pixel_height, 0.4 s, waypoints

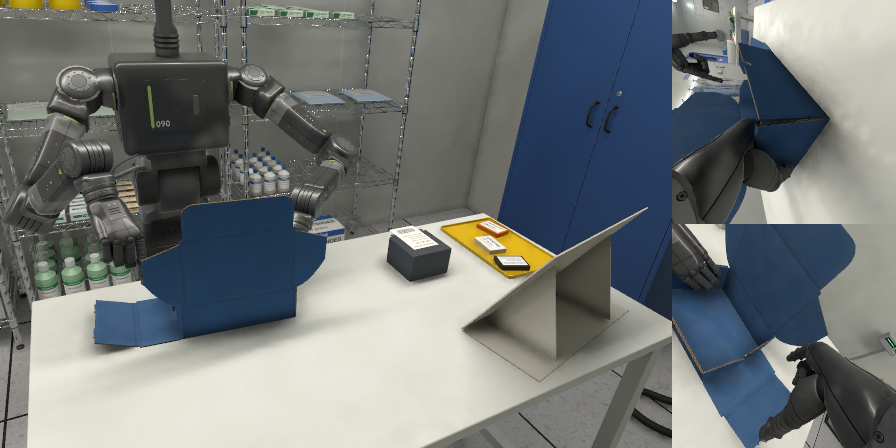R -372 526 816, -6 100 -1, 74 4 -67, 72, tips 15 -12 123, 16 105 124, 6 44 75, -10 40 66, -21 39 60. L -70 632 908, 34 75 -56, 89 -7 44, 4, tips 12 -38 123, 21 -57 123, 4 -57 124, -12 -58 121, -27 -58 109. Base. Camera 658, 3 45 89, 100 -6 0

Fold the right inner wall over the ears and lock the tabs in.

R099277111521509478479t500515501i499484500m500500500r501500500l500500500 L286298011503500500496t507473488i500511496m500506498r500503499l500500500 B500500500
